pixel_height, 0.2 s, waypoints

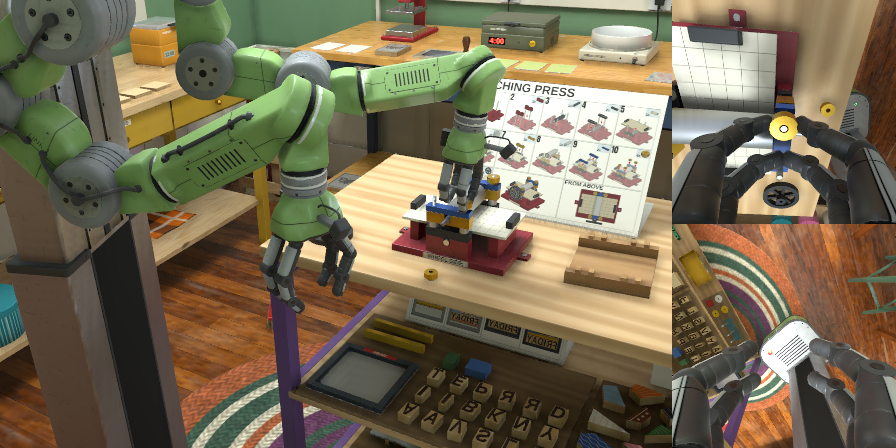R -55 518 872, 0 100 0, -81 0 -59, 48, tips 18 -32 146, 18 32 147, -18 32 146, -18 -32 147. L 210 580 1292, -11 99 6, -48 0 -88, 18, tips 18 16 146, 18 -17 146, -18 -6 141, -18 5 141. Base. Camera 715, -2 43 90, 100 4 0

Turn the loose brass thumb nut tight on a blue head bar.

R310289196500500500501t500499500i500500500m500500500r500500500 L457199135500498500485t500488496i500517493m500508496r500492496 B500500500
